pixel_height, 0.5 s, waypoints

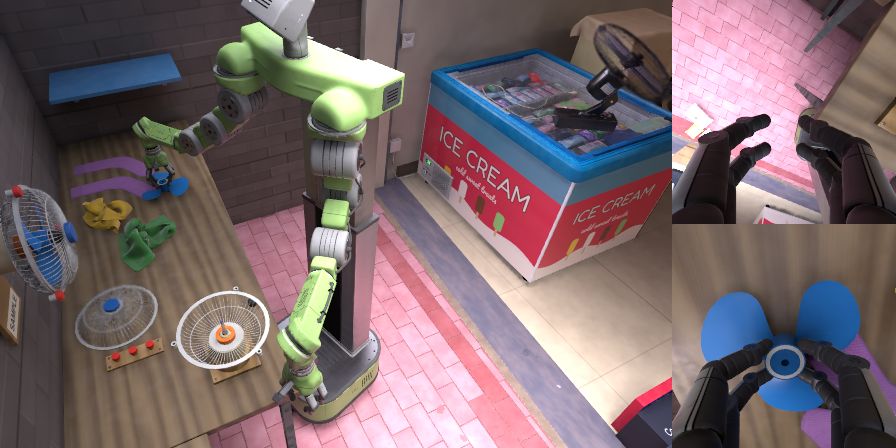R -733 1152 1518, 0 100 0, -93 0 -36, 26, tips 19 -19 146, 18 23 146, -18 22 146, -18 -20 146. L -80 1071 530, 0 100 0, -78 0 63, 30, tips 18 23 147, 18 -23 147, -18 -23 146, -18 23 147. Base. Camera 1196, 0 68 74, 100 0 0

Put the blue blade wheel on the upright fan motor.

R155184105499473500485t499513495i500481493m500481493r500517494 L304396125500500500501t500500500i500500500m500500500r500500500 B500500500
